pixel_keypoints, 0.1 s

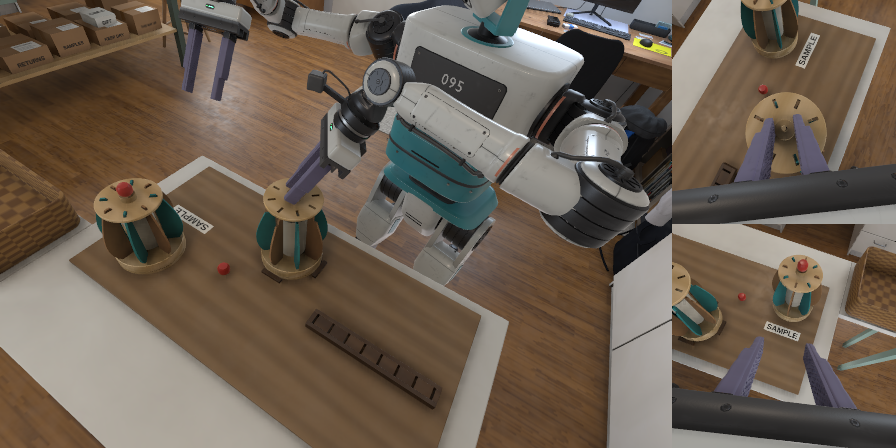R -279 -279 705, -28 93 23, -94 -32 14, 56. L -80 -64 638, -61 53 59, -1 -75 66, 26. Base. Camera 656, 11 -66 -75

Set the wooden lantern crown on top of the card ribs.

R378208499382306499351292499 L494393515457449501456460527 B500500500
